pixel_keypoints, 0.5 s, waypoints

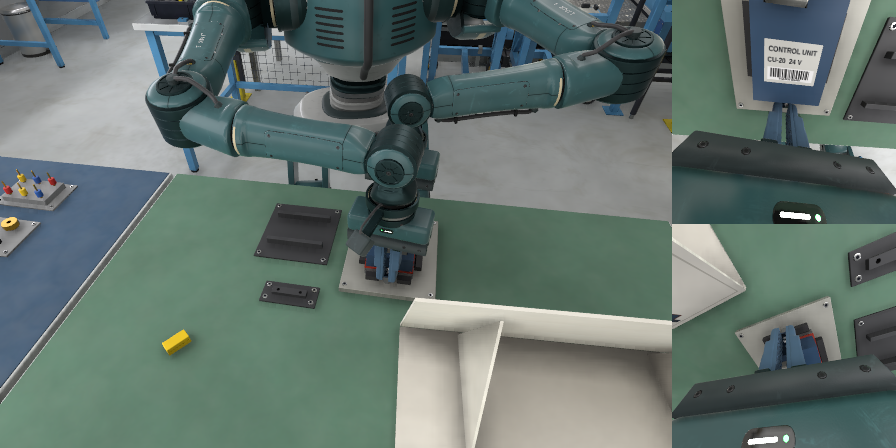R 78 72 662, 3 74 68, -94 -20 27, 8. L 109 -25 763, 3 72 69, -94 -20 26, 8. Base. Camera 1400, -3 -73 -68

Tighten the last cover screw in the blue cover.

R553480501561577493537559511 L567394498551472506572486490 B500500500
